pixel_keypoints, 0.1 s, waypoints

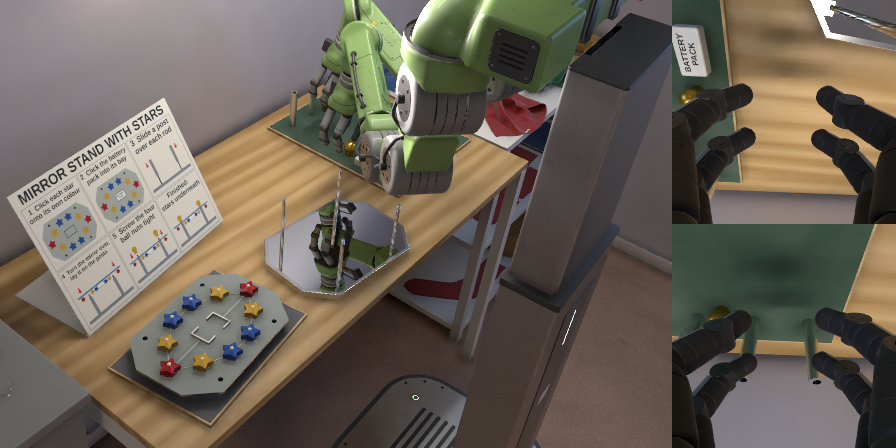R -22 -332 2040, -30 63 72, -54 51 -67, 44, tips 18 -30 146, 18 30 146, -18 29 146, -18 -30 146. L 11 -196 1849, -17 72 67, -58 48 -66, 44, tips 18 30 147, 18 -30 146, -18 -30 146, -18 30 146. Base. Camera 1172, 8 -77 -64

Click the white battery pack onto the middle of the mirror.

R504247500496296498484309501t500500500i500500500m500500500r500500500 L513306500497378501511363498t500500500i500500500m500501500r500500500 B510420481
